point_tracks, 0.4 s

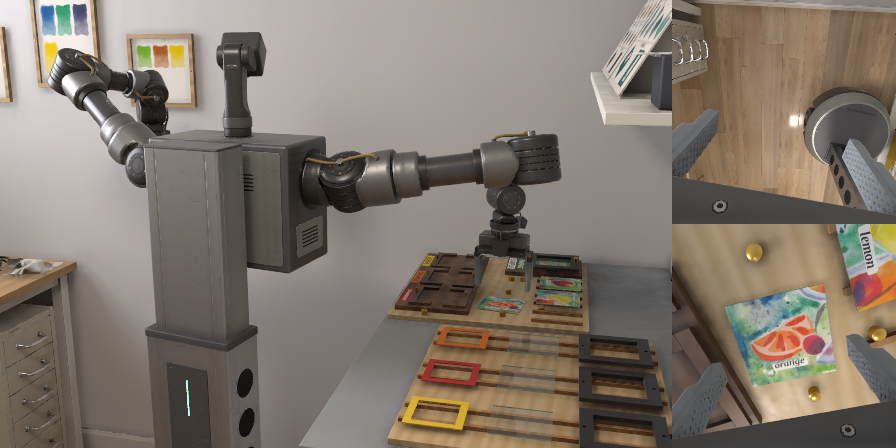R 396 140 1879, 2 97 24, 90 9 -42, 106. L -522 -117 2297, 1 97 23, 89 9 -44, 110. Base. Camera 650, -1 -97 -23
0: (503.5, 233.1, 1.851)
1: (475.7, 278.9, 1.905)
2: (528.4, 285.2, 1.853)
10: (152.2, 141.6, 2.269)
11: (173.0, 184.4, 2.268)
12: (137.6, 181.2, 2.326)
base: (0.000, 0.000, 0.000)

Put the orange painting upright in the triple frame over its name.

0: (503.2, 236.6, 1.851)
1: (475.5, 282.3, 1.906)
2: (528.1, 288.7, 1.853)
10: (152.1, 141.7, 2.268)
11: (172.8, 184.6, 2.268)
12: (137.4, 181.3, 2.325)
base: (0.000, 0.000, -0.001)
